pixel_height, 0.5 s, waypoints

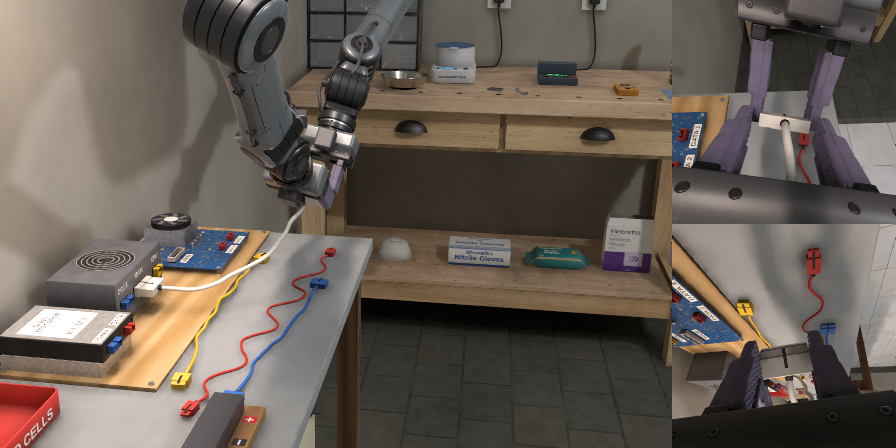R -40 458 1479, -29 81 -50, 94 16 -30, 46. L -47 446 1451, 16 57 81, 94 16 -30, 60. Base. Camera 562, 0 33 95, 100 0 0

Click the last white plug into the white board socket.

R312196104499500500513 L308195113500500500476
